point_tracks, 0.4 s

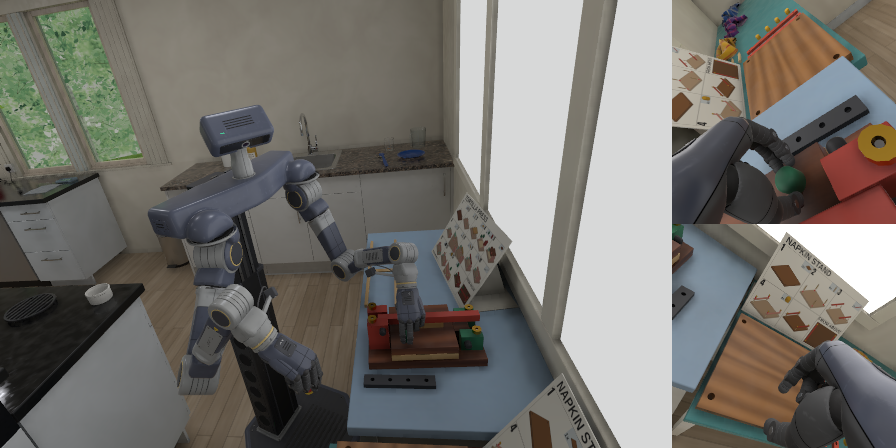R -68 344 801, 13 89 43, 94 3 -34, 18, tips 15 24 125, 16 69 125, 7 44 74, -10 40 66, -22 39 59. L 205 323 1099, 13 89 44, 5 -45 89, 27, tips 16 -26 125, 24 -68 125, 6 -68 125, -10 -43 56, -22 -42 51. Base. Camera 887, -13 -89 -43
0: (293.3, 341.3, 0.749)
1: (295.2, 382.3, 0.808)
2: (311.4, 385.4, 0.795)
3: (0.015, 0.024, 0.125)
4: (0.016, 0.069, 0.125)
5: (0.007, 0.044, 0.074)
6: (-0.010, 0.040, 0.066)
7: (-0.022, 0.039, 0.059)
10: (402.7, 300.5, 1.047)
11: (403.9, 327.6, 1.120)
12: (405.7, 339.0, 1.078)
13: (0.016, -0.026, 0.125)
14: (0.024, -0.068, 0.125)
15: (0.006, -0.068, 0.125)
16: (-0.010, -0.043, 0.056)
17: (-0.022, -0.042, 0.051)
base: (0.000, 0.000, 0.000)

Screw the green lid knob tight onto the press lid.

0: (293.4, 341.4, 0.749)
1: (295.3, 382.4, 0.808)
2: (311.4, 385.5, 0.795)
3: (0.015, 0.023, 0.125)
7: (-0.021, 0.039, 0.059)
10: (402.0, 300.5, 1.046)
11: (400.3, 331.5, 1.107)
12: (408.1, 335.4, 1.089)
13: (0.015, -0.032, 0.125)
14: (0.024, -0.064, 0.125)
15: (0.006, -0.062, 0.125)
16: (-0.010, -0.040, 0.066)
17: (-0.021, -0.039, 0.060)
